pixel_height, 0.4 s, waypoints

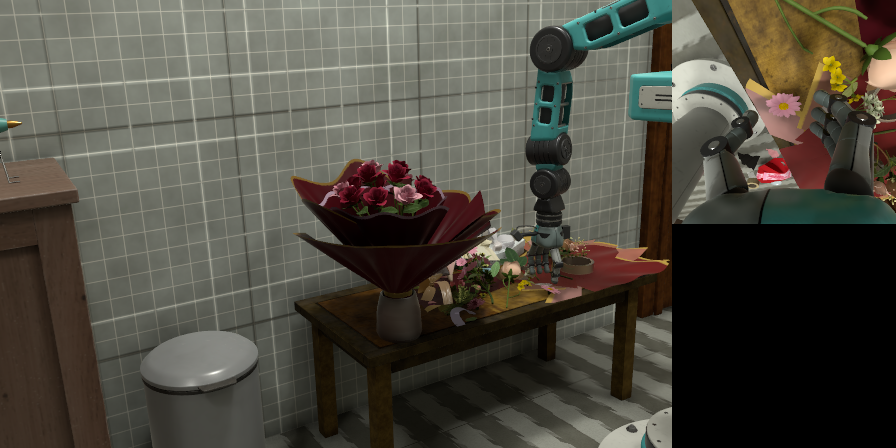R 485 547 1494, -1 100 0, -19 0 98, 56, tips 0 -35 122, 19 36 123, 0 35 123, -19 35 123. Camera 604, -1 25 97, 100 6 0

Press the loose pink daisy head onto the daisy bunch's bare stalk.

R549285024500507499503t500498500i500500500m500501500r500501500
